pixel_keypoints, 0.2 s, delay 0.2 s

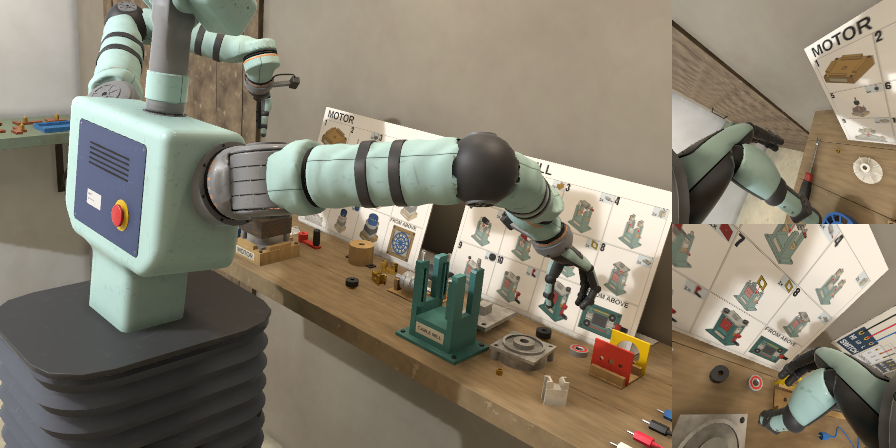R 393 133 1276, -7 95 31, 97 0 24, 44, tips 13 11 104, 18 68 105, 3 68 105. L -172 -224 1751, -6 95 31, 12 32 -94, 81, tips 13 10 103, 18 -89 104, 3 -90 105. Base. Camera 612, 6 -95 -32

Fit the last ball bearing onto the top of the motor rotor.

R737517508707616507744614508t500500500i500500500 L427280501426363501425351501t500500500i500500500m500500500 B500500500
